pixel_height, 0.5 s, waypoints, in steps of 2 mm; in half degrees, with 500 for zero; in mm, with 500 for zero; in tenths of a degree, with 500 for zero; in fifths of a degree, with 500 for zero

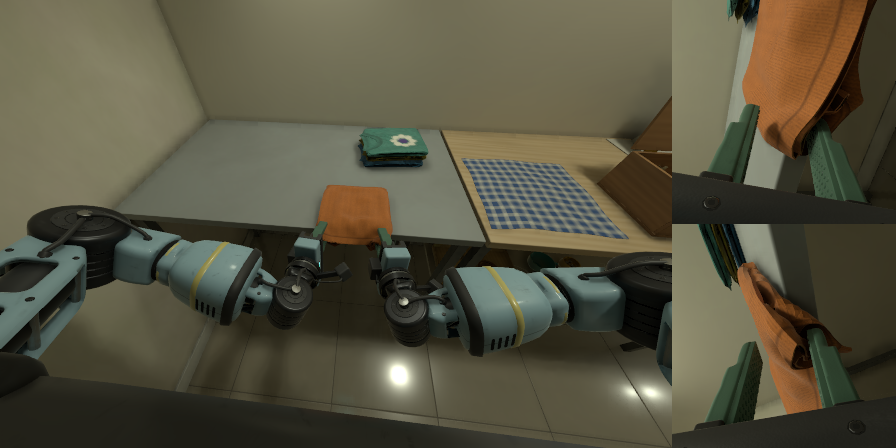R 110 436 330, -5 25 97, -3 97 -25, 36. L -33 437 351, 23 24 94, -1 97 -25, 38. Base. Head 6 49. Camera 1253, 0 75 66, 100 0 0

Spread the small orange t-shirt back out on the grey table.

R380236409501500500503 L323229410501500500500 B500500500
